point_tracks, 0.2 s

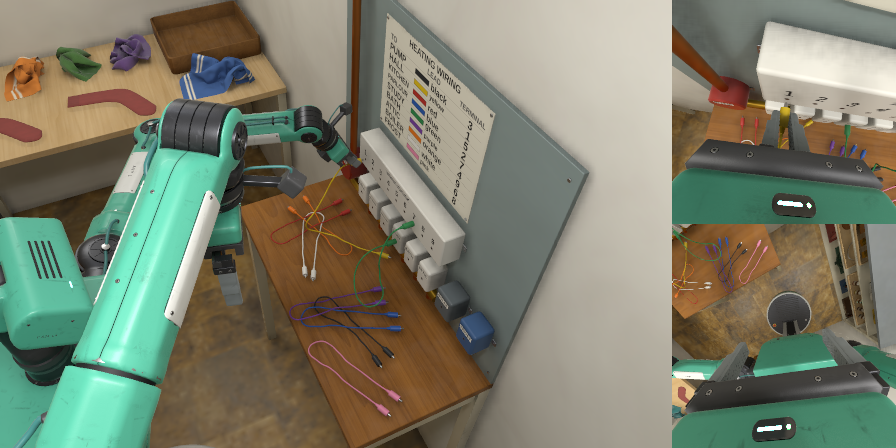R -138 47 735, 0 67 74, 16 73 -66, 110. L 49 -174 1518, 56 34 75, 41 68 -61, 14. Base. Camera 2110, -1 -67 -74
0: (216.0, 194.6, 0.646)
1: (229.1, 222.8, 0.778)
2: (232.4, 299.1, 0.692)
10: (327.9, 139.6, 1.427)
11: (355.6, 163.1, 1.507)
12: (350.3, 155.7, 1.528)
base: (0.000, 0.000, 0.000)

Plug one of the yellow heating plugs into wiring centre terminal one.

0: (215.0, 194.6, 0.645)
1: (228.4, 222.8, 0.777)
2: (231.7, 299.1, 0.691)
10: (330.9, 138.5, 1.429)
11: (357.4, 160.4, 1.514)
12: (354.2, 156.0, 1.526)
